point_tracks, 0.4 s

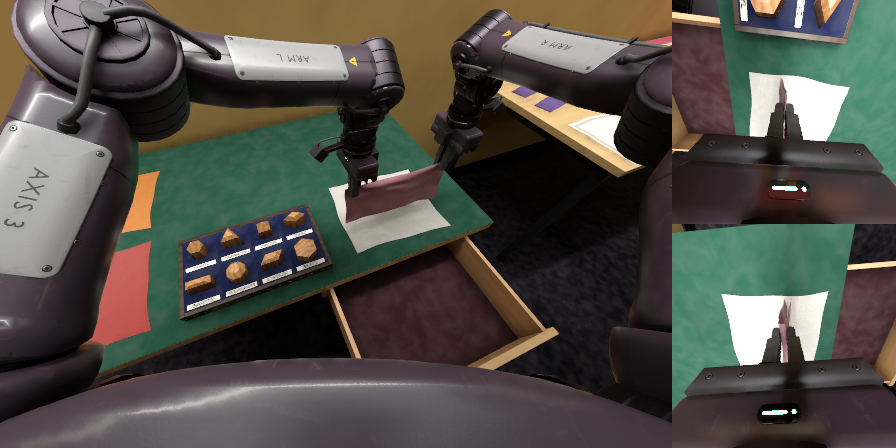R 281 -163 639, 0 57 82, 38 76 -53, 8. L 43 -82 584, 0 58 81, -38 -75 53, 2. Base. Head 0 54. Camera 1389, 0 -58 -82
0: (458.8, 121.3, 0.540)
1: (436.4, 159.3, 0.646)
2: (442.9, 165.9, 0.631)
10: (356.2, 149.0, 0.486)
11: (350.6, 186.6, 0.590)
12: (354.4, 192.8, 0.578)
base: (0.000, 0.000, 0.000)
head: (0.001, 0.951)

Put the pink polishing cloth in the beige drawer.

0: (458.1, 121.0, 0.541)
1: (436.3, 159.5, 0.646)
2: (441.9, 165.1, 0.633)
10: (355.6, 148.8, 0.487)
11: (350.3, 186.8, 0.590)
12: (353.8, 192.4, 0.579)
base: (-0.001, -0.040, 0.043)
head: (-0.001, 0.950)
